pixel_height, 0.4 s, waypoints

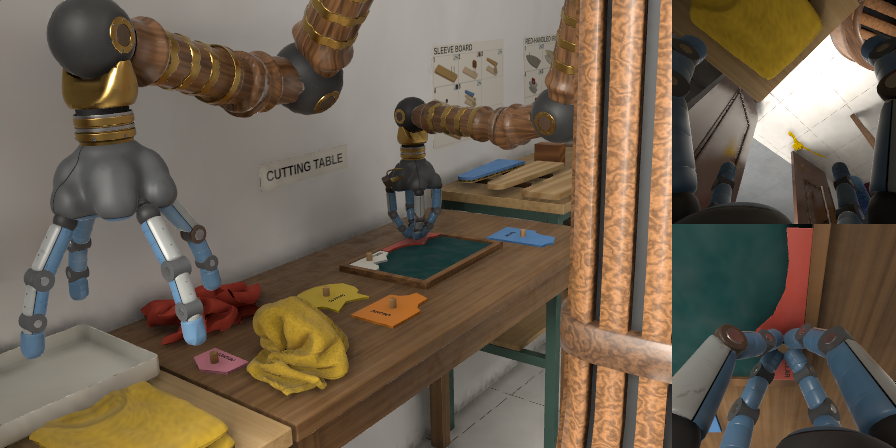R 165 478 1664, 0 100 0, -10 0 99, 8, tips 0 -15 178, 14 0 179, 0 13 179, -14 -1 179. L -239 273 719, 0 100 0, 66 0 75, 195, tips 0 110 179, 110 0 179, 0 -110 179, -110 0 179. Base. Camera 514, -2 26 97, 100 6 0

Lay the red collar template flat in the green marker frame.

R414230036500500500505t500497500i503500500m500504500r496500500 L129306241500500500500 B500500500
